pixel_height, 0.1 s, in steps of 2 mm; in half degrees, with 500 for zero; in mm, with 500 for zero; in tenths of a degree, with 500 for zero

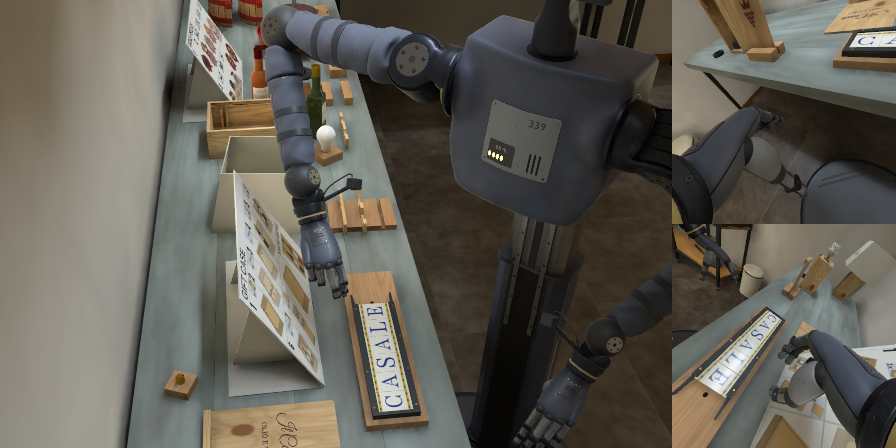R 1 1031 1147, 15 99 1, 22 -3 -97, 44, tips 15 18 124, 24 77 126, 6 76 125, -10 40 66, -22 39 60. L 382 1189 921, -27 95 16, 53 1 85, 96, tips 15 12 123, 21 -106 124, 4 -106 125, -12 -107 122, -28 -104 102. Base. Camera 1960, 0 61 79, 100 0 0

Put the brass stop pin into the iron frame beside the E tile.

R319275482501497502492t500502500i500495500m500495500r500499500l500500499 L531420386 B500500500
